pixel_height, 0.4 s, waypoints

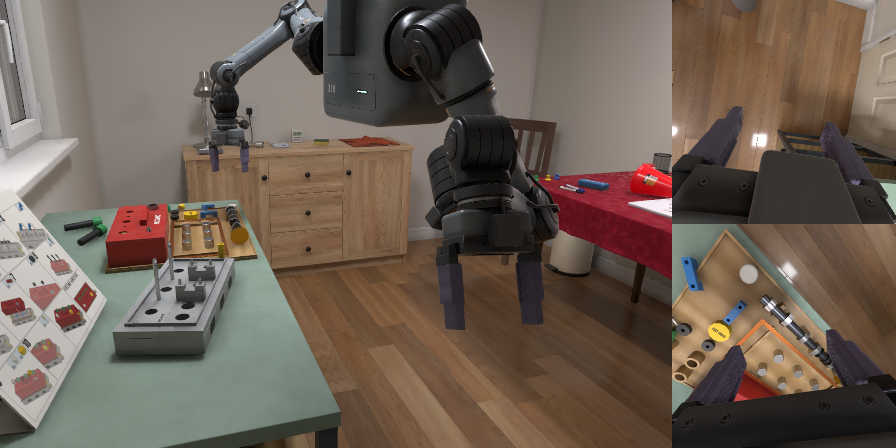R -335 327 1594, 2 100 -7, 96 -4 -29, 94. L 186 284 533, 5 90 -44, -95 -9 -29, 94. Base. Camera 511, 0 31 95, 100 -1 0

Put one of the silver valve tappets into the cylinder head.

R222175168497430504500 L493316227 B500500500
